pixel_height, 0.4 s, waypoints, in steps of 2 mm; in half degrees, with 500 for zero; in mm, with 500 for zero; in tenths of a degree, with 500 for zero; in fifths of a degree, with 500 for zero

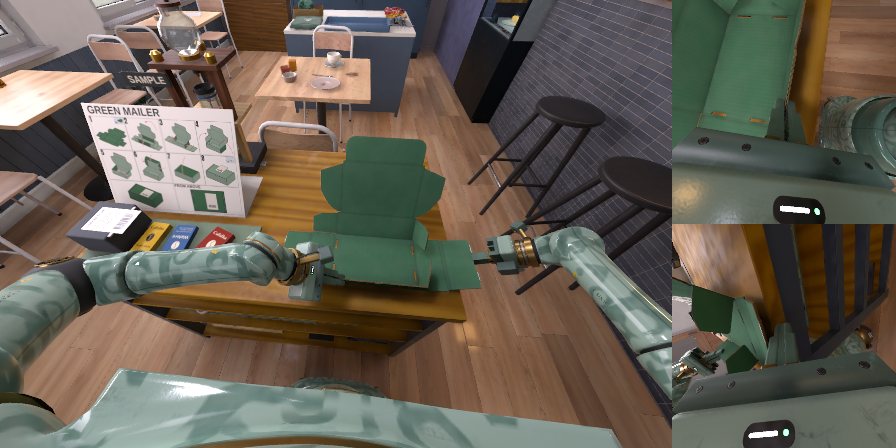R 345 544 290, -71 68 21, 68 73 -7, 0. L 6 491 213, 66 74 15, -10 27 -96, 3. Base. Head 6 53. Camera 1346, 0 80 61, 100 0 0

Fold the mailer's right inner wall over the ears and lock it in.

R462249425500500494501 L334276427485501502497 B500500500
